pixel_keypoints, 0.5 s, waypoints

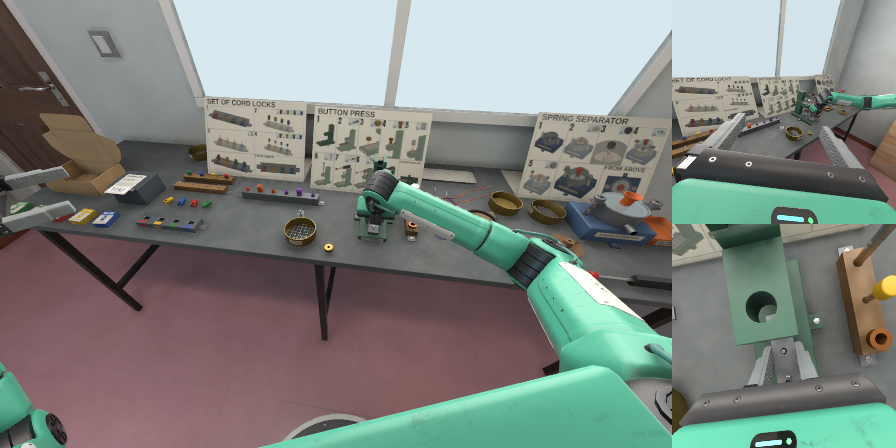R 124 -11 802, 6 36 93, 99 11 -11, 31. L -483 -60 429, 76 -40 51, 64 58 -50, 110. Camera 587, 0 -71 -70

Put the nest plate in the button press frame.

R540470502526492503547496500 L130487501
